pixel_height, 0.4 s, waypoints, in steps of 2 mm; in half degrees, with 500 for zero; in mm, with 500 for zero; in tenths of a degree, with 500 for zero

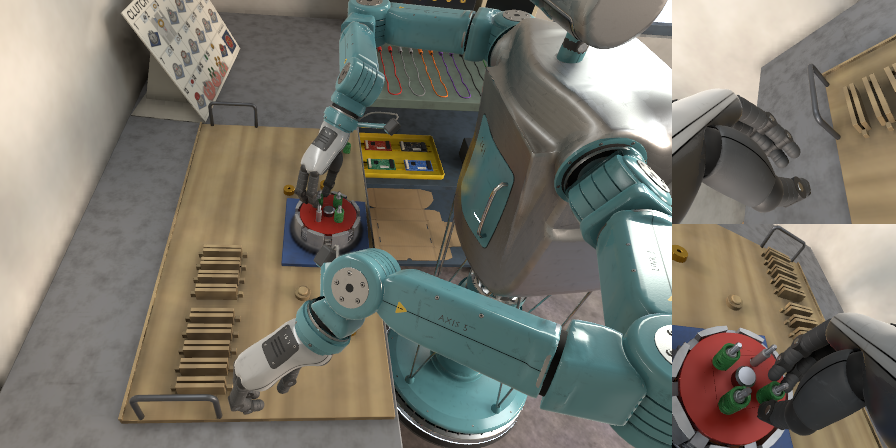R 15 604 659, -1 100 -2, -67 -2 -74, 20, tips 15 29 125, 24 65 125, 7 64 125. L -40 581 256, 0 100 0, 89 0 45, 21, tips 15 -29 125, 23 -64 126, 7 -65 126. Base. Camera 1552, 6 72 69, 100 -8 0

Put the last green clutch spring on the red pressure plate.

R319190479500500500501t500499500i500499500m500501500 L268390485500500500501t500500500m500501500 B500500500
